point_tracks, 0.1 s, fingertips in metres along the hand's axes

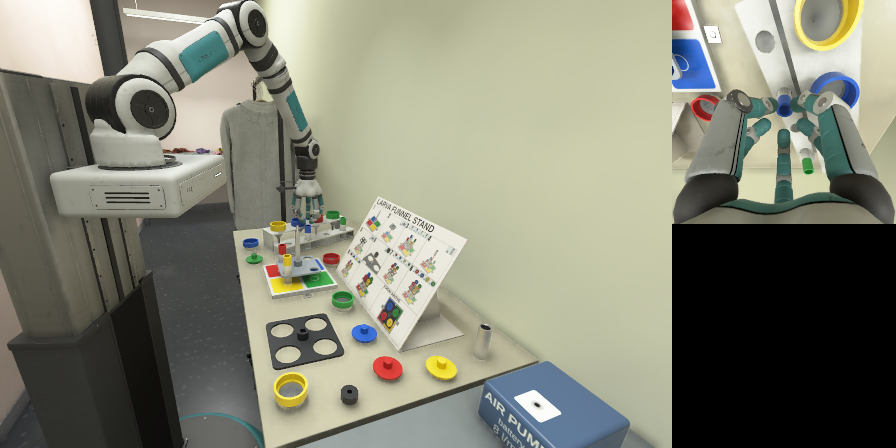R -106 -21 1152, -2 95 32, 56 -25 79, 34, tips 0 -25 146, 24 -8 147, 15 20 147, -15 20 147, -24 -8 147. Base. Camera 473, 2 -95 -32
0: (306.4, 185.6, 1.114)
1: (301.9, 219.1, 1.131)
2: (311.1, 215.6, 1.173)
3 thumb: (0.000, -0.025, 0.146)
4 index: (0.024, -0.008, 0.147)
5 middle: (0.015, 0.020, 0.147)
6 ring: (-0.015, 0.020, 0.147)
7 little: (-0.024, -0.008, 0.147)
base: (0.000, 0.000, 0.000)

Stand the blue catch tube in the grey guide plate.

0: (306.3, 187.4, 1.117)
1: (301.8, 220.8, 1.134)
2: (311.1, 217.3, 1.176)
5 middle: (0.015, 0.020, 0.146)
6 ring: (-0.014, 0.020, 0.147)
